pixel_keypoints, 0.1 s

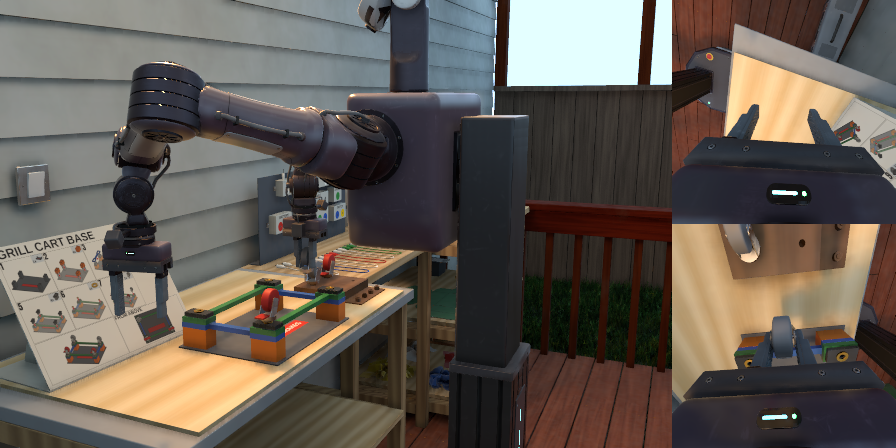R -81 103 1870, 1 98 17, 90 6 -44, 29. L -346 151 1249, 1 98 18, -98 -3 22, 70. Base. Camera 564, 0 -98 -18

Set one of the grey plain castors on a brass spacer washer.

R455492478450558477463561479 L301527500282623500328628500 B500500500
